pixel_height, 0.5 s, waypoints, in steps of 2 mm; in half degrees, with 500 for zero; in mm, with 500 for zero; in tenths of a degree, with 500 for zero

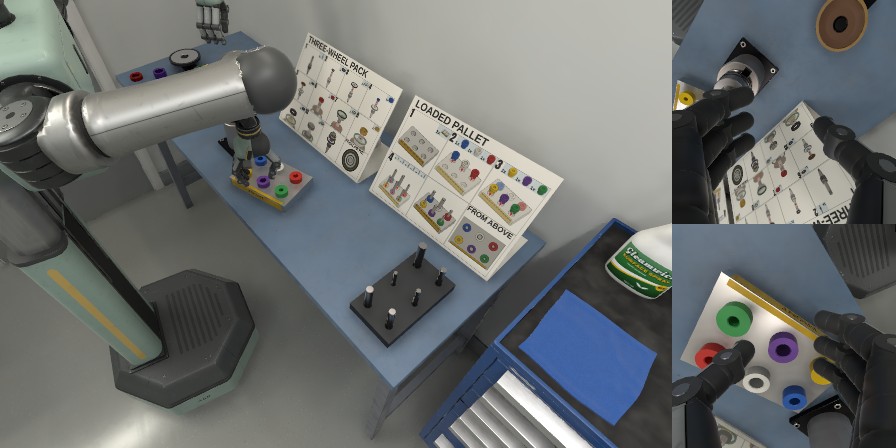R -214 763 777, 0 100 0, -100 -1 -10, 50, tips 0 -34 145, 23 33 146, 0 33 146, -23 33 146. L -334 541 1131, 0 100 -1, 21 1 98, 50, tips 0 34 145, 23 -33 146, 0 -33 146, -23 -33 147. Base. Camera 1667, 0 78 62, 100 0 0

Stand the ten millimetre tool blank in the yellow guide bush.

R258174452500500500499t500500500i500501500m500500500r500500500 L220032562500500500499t500500500i500501500m500500500r500500500 B566513435
